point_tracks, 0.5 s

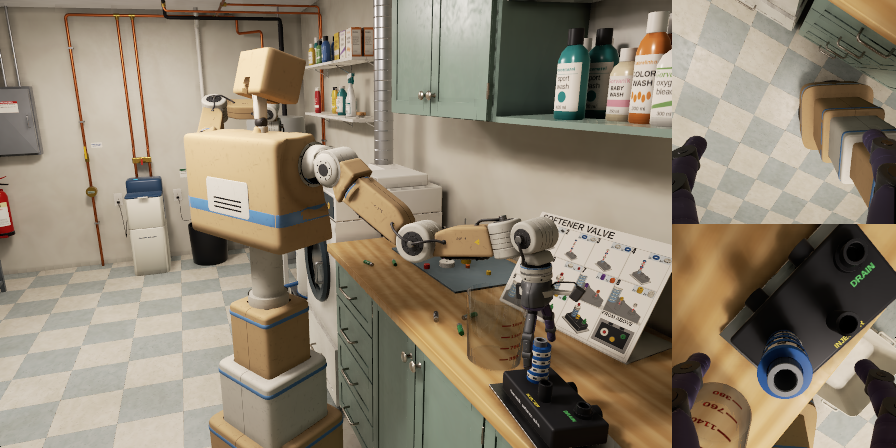R 415 252 1024, 12 98 18, -64 21 -74, 123, tips 0 -71 147, 0 69 147. L -241 -149 1996, 2 97 26, 74 16 -66, 126, tips 0 75 146, 0 -74 147. Base. Camera 642, -2 -97 -26
0: (536.1, 290.7, 1.002)
1: (550.4, 333.9, 1.076)
2: (526.2, 361.4, 0.971)
3: (0.000, -0.071, 0.147)
4: (0.000, 0.069, 0.147)
10: (272.6, 155.2, 1.965)
11: (286.7, 187.6, 1.948)
12: (262.4, 183.6, 2.044)
13: (0.000, 0.075, 0.146)
14: (0.000, -0.074, 0.147)
base: (0.000, 0.000, 0.000)

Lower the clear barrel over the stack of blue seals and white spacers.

0: (533.6, 286.6, 1.003)
1: (548.6, 331.4, 1.070)
2: (526.6, 356.1, 0.975)
3: (0.000, -0.063, 0.146)
4: (0.000, 0.062, 0.147)
10: (272.6, 155.2, 1.966)
11: (286.7, 187.5, 1.948)
12: (262.5, 183.6, 2.044)
